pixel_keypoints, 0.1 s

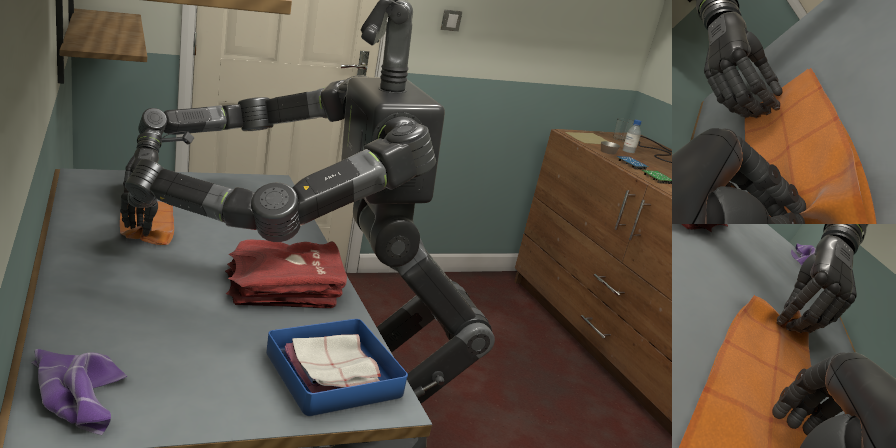R -504 -63 1886, -12 98 18, 8 19 -98, 34, tips 15 22 124, 21 71 125, 4 71 125, -12 72 122, -27 74 109. L -462 11 1718, -18 84 52, 31 55 -78, 0, tips 16 -39 125, 23 -51 126, 4 -51 126, -13 -47 122, -28 -49 109. Base. Camera 784, 13 -91 -40

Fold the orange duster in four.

R314399501313462503309468499t500495501i500500500m500501500r500500499l500500500 L312439499310506499310499499t501476490i497512495m500508496r500500500l500500500 B500500500
